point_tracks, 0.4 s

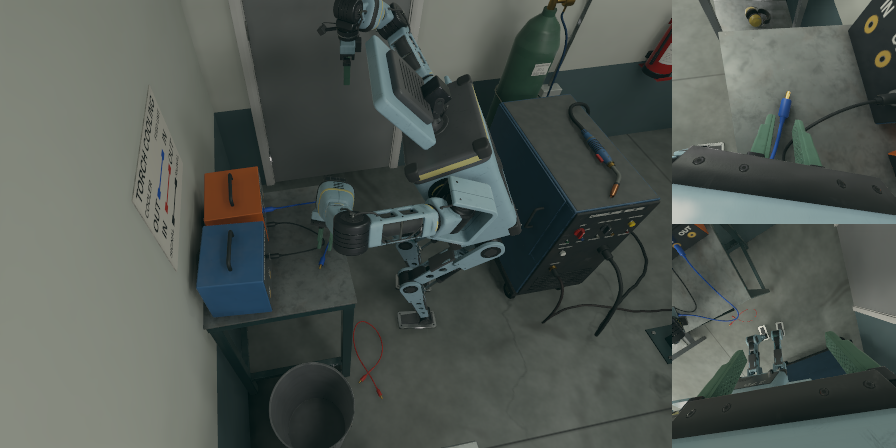R 37 -522 1404, 0 60 80, 3 -80 60, 110. L -39 75 1412, -15 94 32, -97 -20 13, 25. Base. Camera 2049, -1 -60 -80
0: (346.6, 36.0, 1.309)
1: (345.8, 81.2, 1.365)
2: (346.2, 59.2, 1.444)
10: (328.8, 211.8, 1.373)
11: (317.3, 243.5, 1.415)
12: (330.2, 246.2, 1.409)
base: (0.000, 0.000, 0.000)

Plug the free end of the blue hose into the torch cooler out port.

0: (346.6, 36.1, 1.309)
1: (345.7, 81.2, 1.366)
2: (346.2, 59.3, 1.444)
10: (328.3, 214.5, 1.375)
11: (316.7, 245.9, 1.416)
12: (329.4, 248.8, 1.410)
